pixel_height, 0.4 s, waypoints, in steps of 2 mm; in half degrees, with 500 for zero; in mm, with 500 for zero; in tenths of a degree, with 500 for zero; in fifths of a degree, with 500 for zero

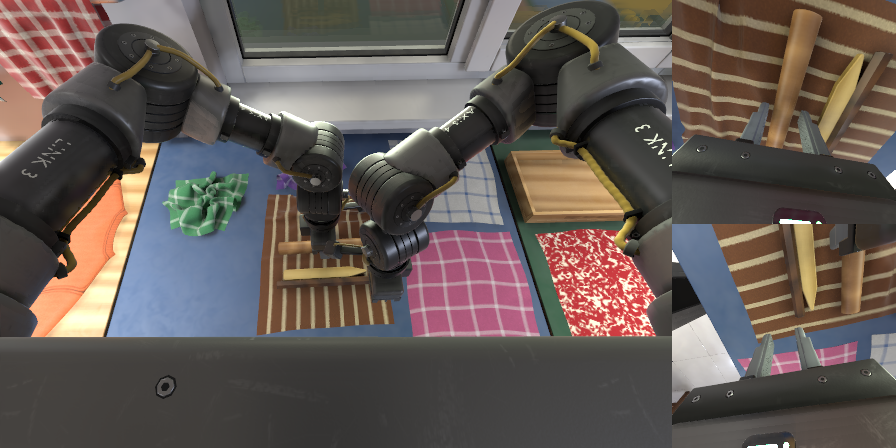R 79 619 199, 0 100 0, -6 0 100, 31. L -26 676 310, 0 100 0, 6 0 -100, 42. Base. Head 0 62. Camera 1476, 0 88 47, 100 0 0

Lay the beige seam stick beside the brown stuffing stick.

R375283429500500499500 L323243400500501500494 B500500501 E499500
